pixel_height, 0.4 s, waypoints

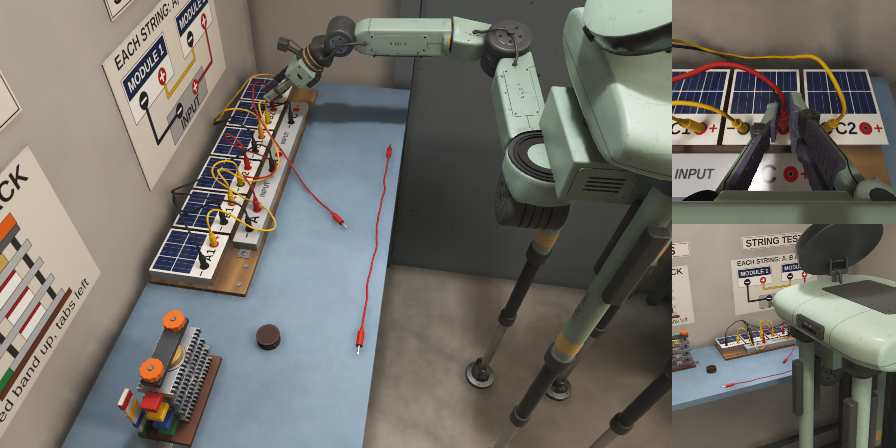R -169 722 1117, -72 69 13, 18 0 98, 12. Camera 806, 0 74 68, 100 1 0

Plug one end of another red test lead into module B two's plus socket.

R272094081499500495490
